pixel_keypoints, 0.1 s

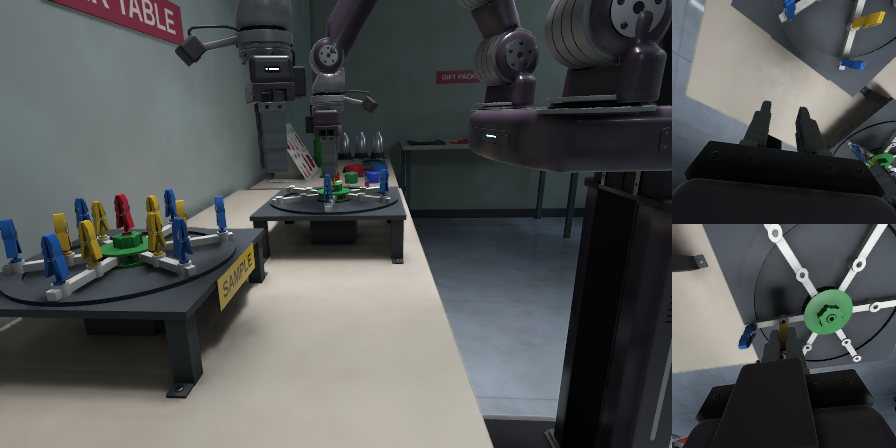R -12 -114 850, 3 97 26, 8 -26 96, 11. L -82 -83 522, 4 96 27, -29 -25 92, 36. Base. Camera 291, -3 -96 -27

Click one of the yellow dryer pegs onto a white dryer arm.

R491336502492423508494421496 L429258500 B500500500
